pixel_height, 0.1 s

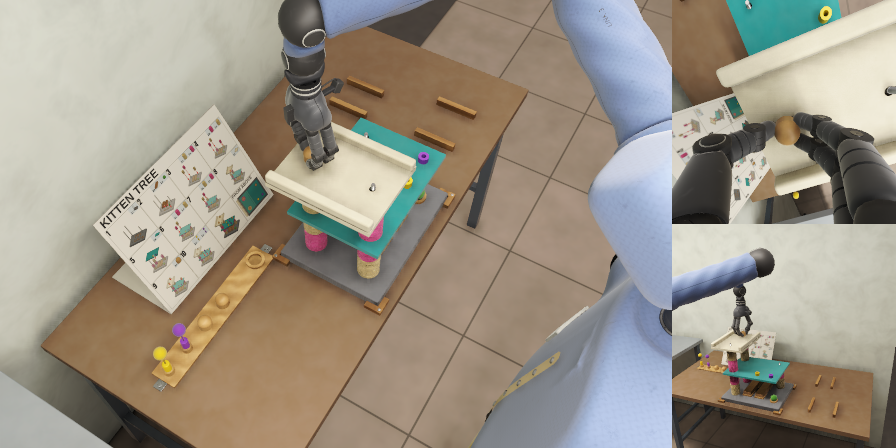R -65 1122 952, 1 100 0, 57 -1 -82, 21, tips 0 -21 175, 15 21 177, -15 23 177. Base. Camera 1501, -1 83 56, 100 1 0

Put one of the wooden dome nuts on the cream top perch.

R310149378500548500485t500512495i500489497m500486496 B500500500
